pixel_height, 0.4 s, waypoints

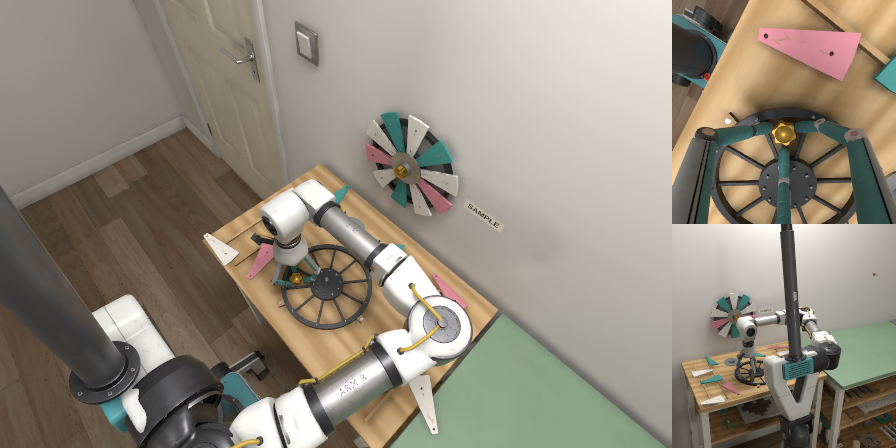R -103 852 397, 0 100 0, 69 0 72, 36, tips 0 -24 199, 21 12 200, -21 12 200. Camera 867, 0 83 56, 100 -1 0

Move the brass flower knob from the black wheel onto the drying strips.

R296277012501499500497t500499500i497499500m503499500
